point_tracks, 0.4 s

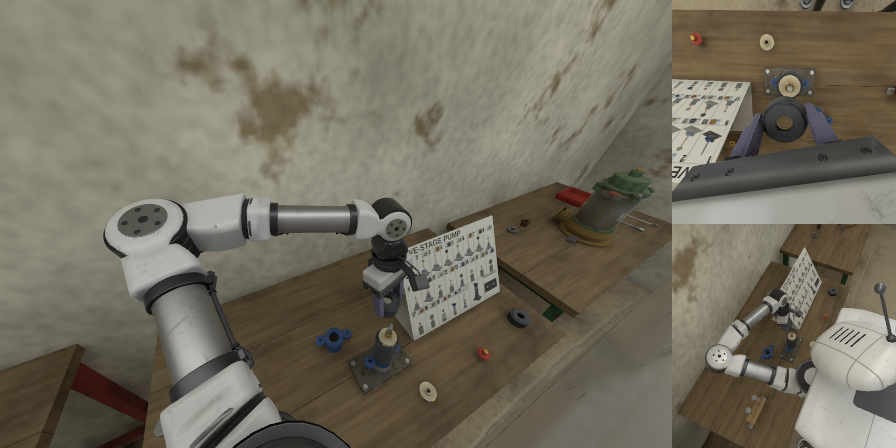R 122 183 523, 11 86 50, -76 40 -52, 56. Base. Camera 733, 0 -79 -61
0: (387.6, 261.7, 0.463)
1: (397.4, 292.1, 0.543)
2: (376.6, 311.2, 0.503)
base: (0.000, 0.000, 0.000)

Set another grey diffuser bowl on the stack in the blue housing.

0: (381.3, 265.4, 0.461)
1: (390.2, 296.6, 0.539)
2: (371.9, 313.5, 0.504)
